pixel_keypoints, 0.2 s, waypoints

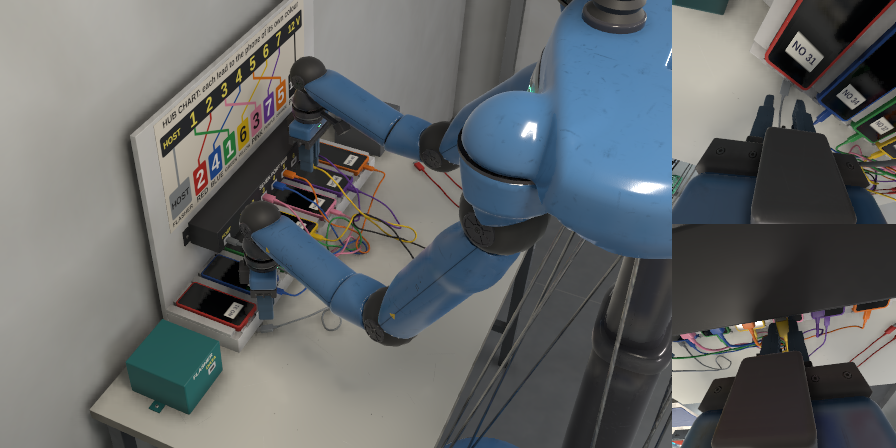R -59 -135 1906, -1 75 66, 43 -59 68, 15. L -137 162 1705, -1 75 66, -2 -66 75, 29. Base. Camera 2106, 1 -75 -66

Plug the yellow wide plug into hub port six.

R468338501467409504471402499 L427556500 B500500500
